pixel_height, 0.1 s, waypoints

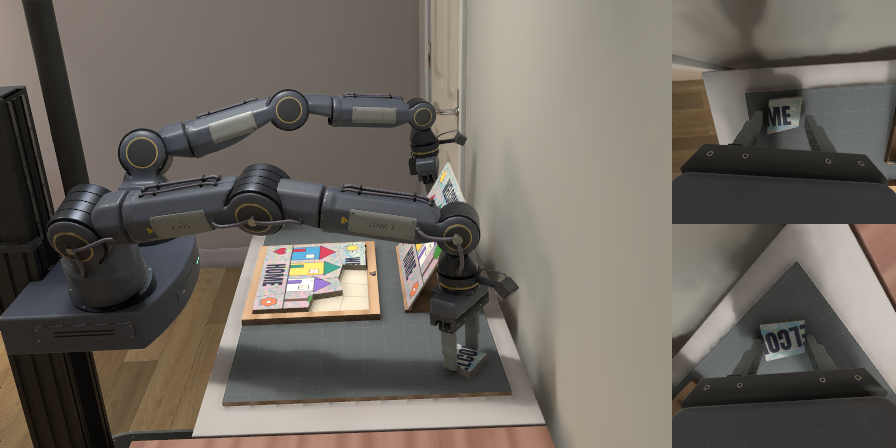R 170 667 988, 3 100 -3, -62 0 -78, 61. L 206 649 1629, 15 99 -2, -16 0 -99, 60. Base. Camera 697, -2 39 92, 100 6 0

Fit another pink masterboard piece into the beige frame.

R460351030499500499495 L433199048500500500500 B500500500
